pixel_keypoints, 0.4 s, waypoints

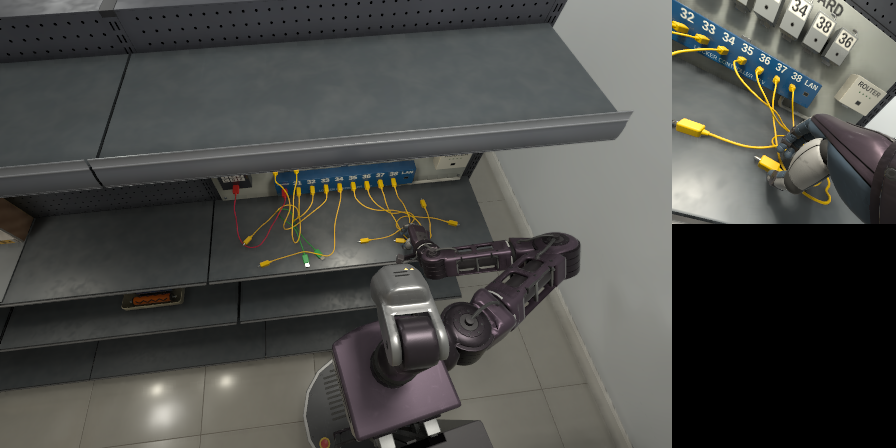R 211 47 1036, -22 23 95, 11 -96 26, 24, tips 13 21 104, 18 57 105, 4 58 105, -10 58 102, -23 60 91. Base. Camera 2001, -1 -50 -87

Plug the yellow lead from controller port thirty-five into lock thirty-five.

R580515513563532514563512511t500500500i500500500m500500500r500500500 B500500500
